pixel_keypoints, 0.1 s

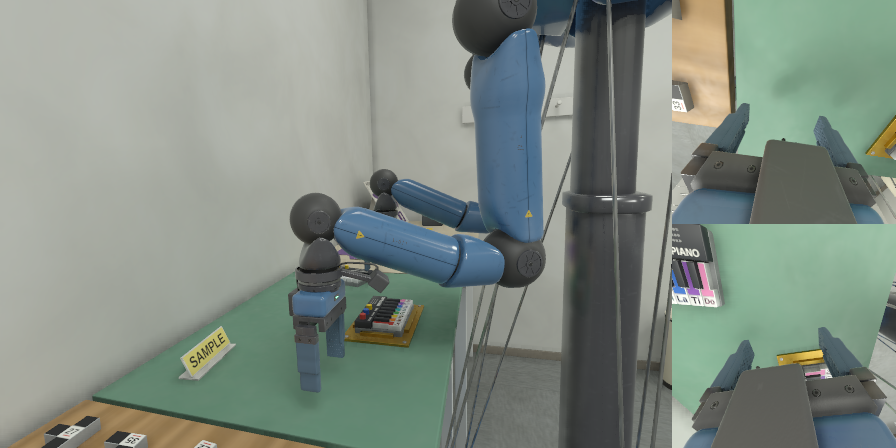R 136 114 1099, 5 99 15, 95 0 -32, 94. L -18 213 617, 5 99 15, 33 -15 93, 94. Base. Camera 1161, -5 -99 -15

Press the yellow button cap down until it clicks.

done
